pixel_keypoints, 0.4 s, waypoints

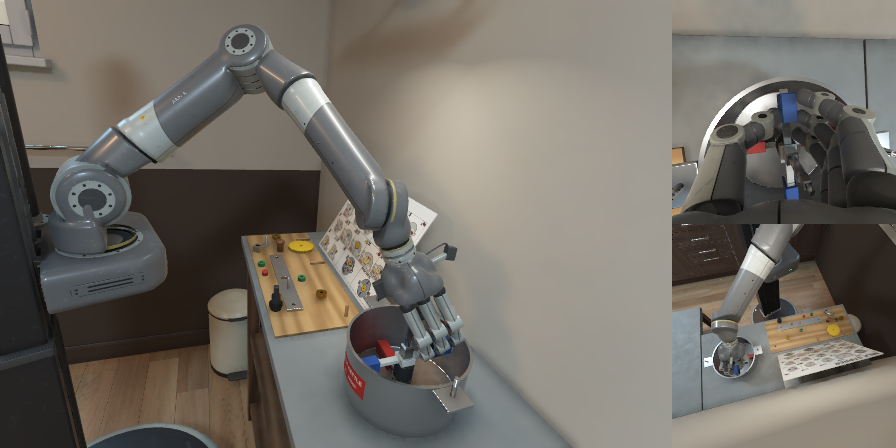R 181 212 678, 38 88 28, 21 21 -96, 16, tips 0 -14 176, 30 24 178, 0 26 180, -30 23 178. Camera 525, 9 -93 -36

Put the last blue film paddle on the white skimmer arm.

R573587501591662490596671511t500509497i500500500m500489497
